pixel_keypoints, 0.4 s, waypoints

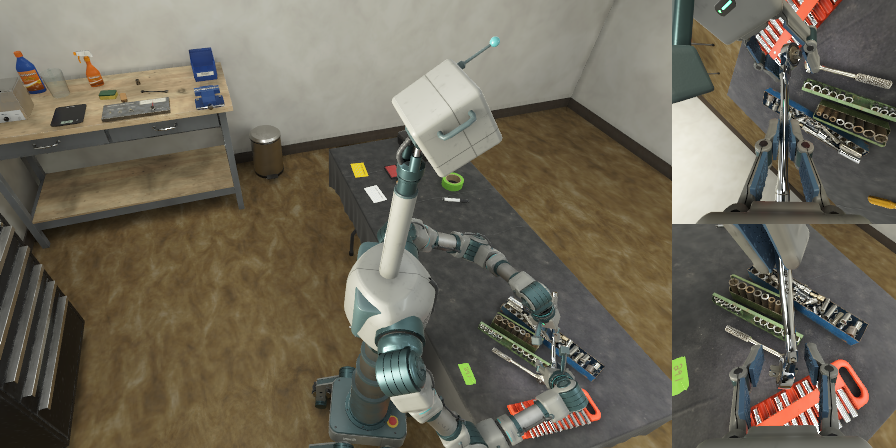R 700 467 1346, 23 -4 97, 97 8 -23, 53. L 701 360 1325, 51 68 53, -70 -3 72, 11. Base. Camera 1427, 1 -71 -71

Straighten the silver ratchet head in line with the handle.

R720731502705708499716711506 L705633499711664496718665502
